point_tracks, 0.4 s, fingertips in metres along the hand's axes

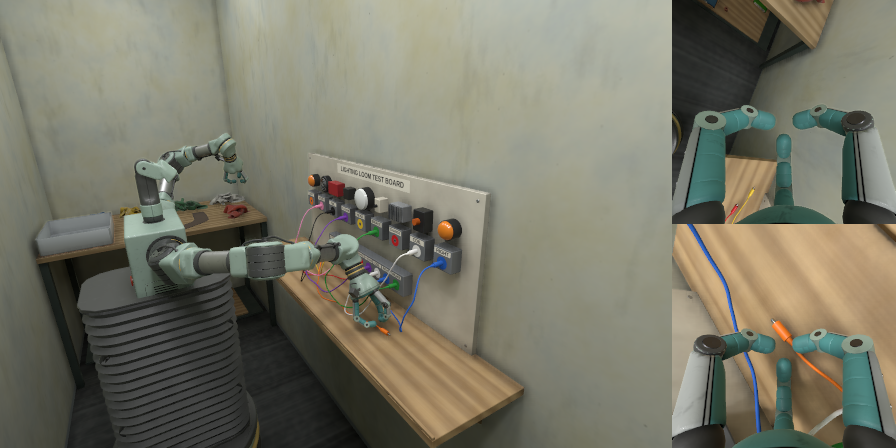R 130 287 1085, 44 89 -15, -54 39 74, 22, tips 0 -19 132, 17 9 133, -17 10 132. L -477 -213 1838, 4 59 81, 0 -81 59, 23, tips 0 19 133, 16 -10 132, -17 -10 133. Base. Camera 640, -4 -95 -31
0: (361.2, 284.4, 1.103)
1: (384.5, 320.6, 1.069)
2: (375.3, 323.5, 1.101)
3 thumb: (0.000, -0.019, 0.132)
4 index: (0.017, 0.009, 0.133)
5 middle: (-0.017, 0.010, 0.132)
10: (231.4, 162.1, 1.741)
11: (238.5, 176.5, 1.851)
12: (237.3, 182.9, 1.826)
13 thumb: (0.000, 0.019, 0.133)
14 index: (0.016, -0.010, 0.132)
15 middle: (-0.017, -0.010, 0.133)
base: (0.000, 0.000, 0.000)

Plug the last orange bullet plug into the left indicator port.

0: (364.4, 290.3, 1.101)
1: (386.8, 327.5, 1.065)
2: (377.9, 329.9, 1.097)
3 thumb: (0.000, -0.020, 0.132)
5 middle: (-0.017, 0.010, 0.133)
10: (231.5, 162.1, 1.741)
11: (238.6, 176.5, 1.851)
12: (237.3, 182.9, 1.826)
13 thumb: (0.000, 0.020, 0.133)
